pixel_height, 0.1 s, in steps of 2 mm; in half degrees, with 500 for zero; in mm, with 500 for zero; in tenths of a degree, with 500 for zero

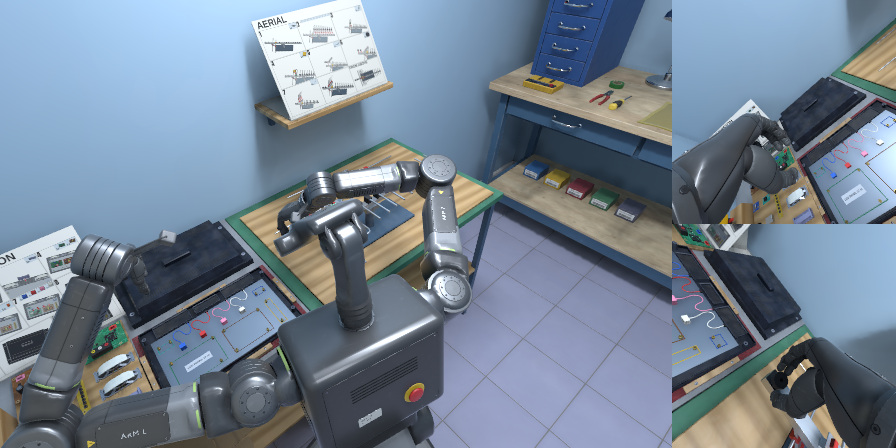R -171 779 845, 1 100 1, -88 0 47, 31, tips 15 24 124, 23 69 125, 7 70 125, -9 40 62, -22 40 55. L -456 615 545, -5 100 9, 53 10 -84, 35, tips 15 -22 124, 23 -72 125, 6 -72 125, -10 -40 66, -21 -39 60. Base. Camera 1739, -4 66 75, 100 6 0

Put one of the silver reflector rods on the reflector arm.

R293235480499453501501t500501500i501501500m500500500r500500502l501498502 L141281562500500500501t500500500i500500500m500501500r499500500l500500500 B500500500
